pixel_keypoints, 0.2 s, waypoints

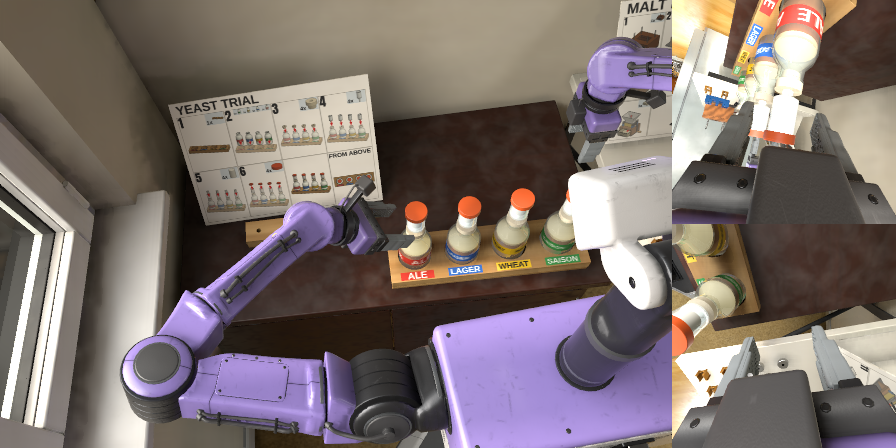R 469 -157 1122, 11 46 88, -7 -88 47, 60. L 113 3 1102, 76 0 65, -41 -77 49, 64. Base. Camera 1193, -11 -46 -88

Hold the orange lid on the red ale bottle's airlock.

R761316500 L513477462551459468570514467 B500500500
